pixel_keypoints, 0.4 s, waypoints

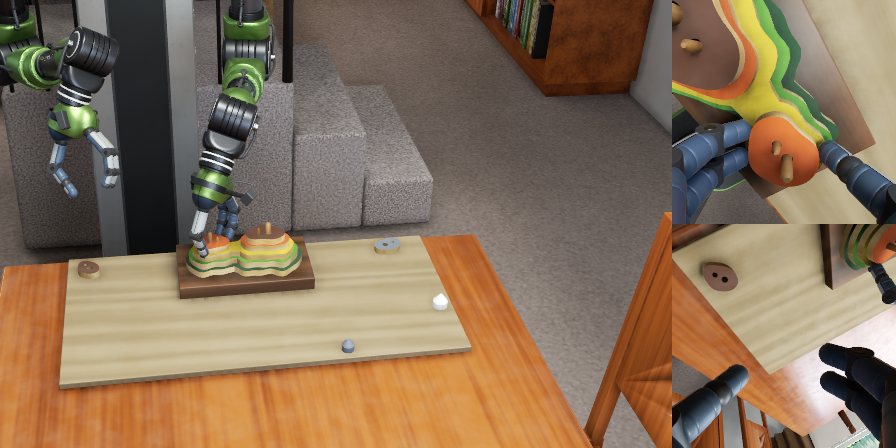R -441 -71 1742, 26 97 2, 95 -25 -19, 53, tips 0 -35 146, 12 34 147, -12 34 147. L -227 31 1809, -4 84 55, -45 47 -76, 50, tips 0 34 145, 12 -32 146, -12 -33 146. Camera 1096, 4 -84 -54

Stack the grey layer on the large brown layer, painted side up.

R237343500237446500272432500t500500500i500500500m500499500 L379418492368518489393487495t500507500i500491500m500493500
